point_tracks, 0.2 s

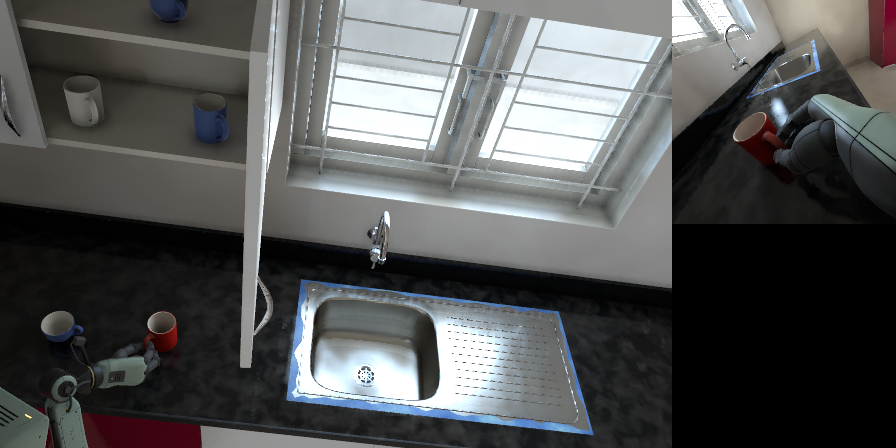R -545 350 1639, 4 -24 97, 97 25 2, 6, tips 20 46 148, 31 68 150, 8 74 149, -13 48 77. Camera 1509, 13 -71 -69
0: (125.4, 367.6, 1.523)
1: (137.6, 345.9, 1.639)
2: (146.7, 348.1, 1.640)
3: (0.020, 0.046, 0.148)
4: (0.031, 0.068, 0.150)
5: (0.008, 0.074, 0.149)
6: (-0.013, 0.048, 0.077)

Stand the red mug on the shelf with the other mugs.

0: (125.1, 366.6, 1.520)
1: (138.5, 345.2, 1.636)
2: (145.4, 346.9, 1.636)
3: (0.025, 0.082, 0.129)
4: (0.027, 0.048, 0.140)
5: (0.007, 0.057, 0.141)
6: (-0.013, 0.048, 0.074)
